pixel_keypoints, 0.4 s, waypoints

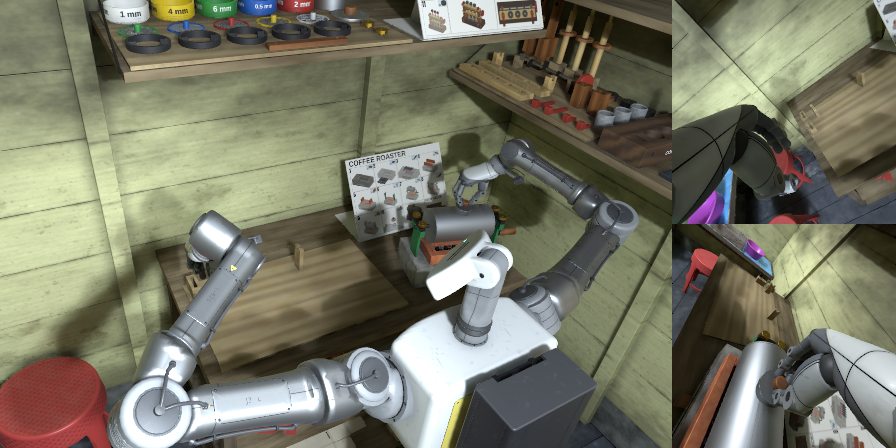R 416 -73 1743, -11 71 70, -99 -11 -5, 13, tips 16 34 134, 25 65 135, 6 61 134, -11 46 60. L -280 125 1212, -6 81 58, 49 53 -69, 40, tips 14 -23 134, 25 -79 135, 7 -79 135, -11 -44 71. Base. Camera 1202, 7 -81 -58

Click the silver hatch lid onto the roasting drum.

R633411518629460507623460508t501512496i499493498m500495498r500499500 L371518499379593501370572497t500500500i500500500m500500500r500500500 B500500500
